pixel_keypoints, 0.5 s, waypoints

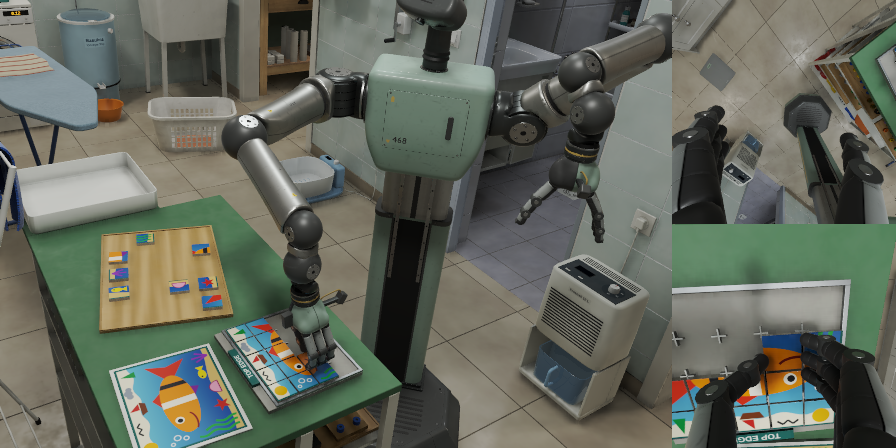R -56 281 1408, 5 86 52, 57 40 -72, 36, tips 0 -27 145, 23 27 147, 0 27 147, -23 27 147. L 447 -1 1285, -7 86 51, -98 -16 14, 126, tips 0 76 145, 23 -74 147, 0 -74 147, -23 -74 147. Base. Camera 1003, 7 -86 -51

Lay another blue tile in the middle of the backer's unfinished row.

R470620497466673499482697495t500497500i500500500m500501500r500501500 L737418500684489500759507500 B500500500
